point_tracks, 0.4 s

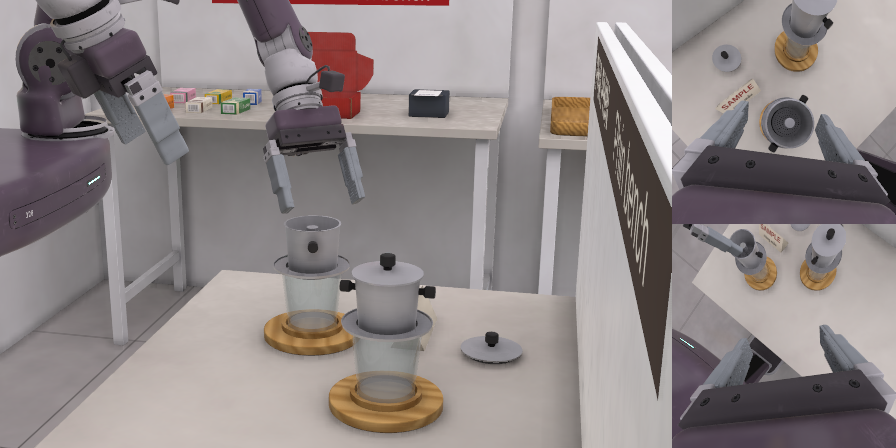R -198 -91 989, 33 78 53, 59 27 -76, 94. L -19 -36 1255, 24 95 -22, -90 13 -41, 94. Base. Camera 521, 0 -96 -28
0: (96.5, 36.9, 0.926)
1: (126.6, 126.7, 1.033)
2: (173.2, 148.3, 0.946)
10: (300.4, 114.6, 1.281)
11: (281.8, 201.7, 1.231)
12: (358.3, 191.7, 1.278)
base: (0.000, 0.000, 0.000)

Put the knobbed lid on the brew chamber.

0: (97.7, 37.3, 0.925)
1: (127.7, 127.2, 1.032)
2: (174.4, 148.8, 0.945)
10: (357.6, 111.9, 1.256)
11: (360.7, 198.0, 1.212)
12: (408.2, 189.9, 1.249)
